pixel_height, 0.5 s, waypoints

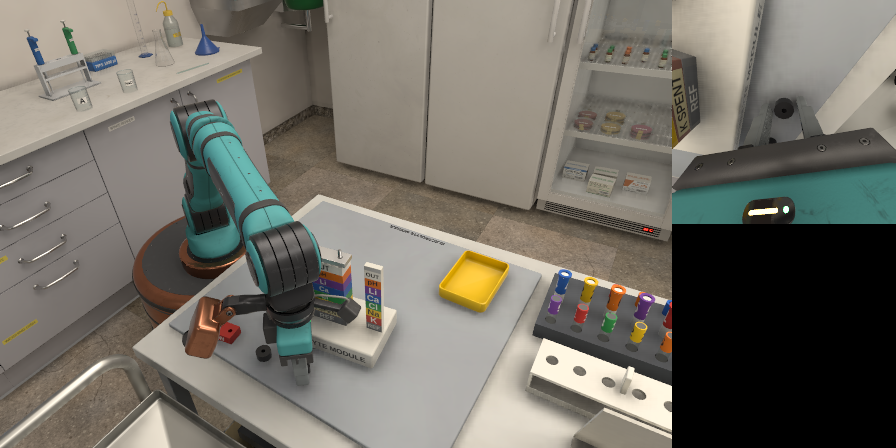R -96 623 491, 0 100 0, 9 0 -100, 35. Camera 649, -4 58 81, 100 7 0

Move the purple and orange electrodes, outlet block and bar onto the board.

R296351059500502499509
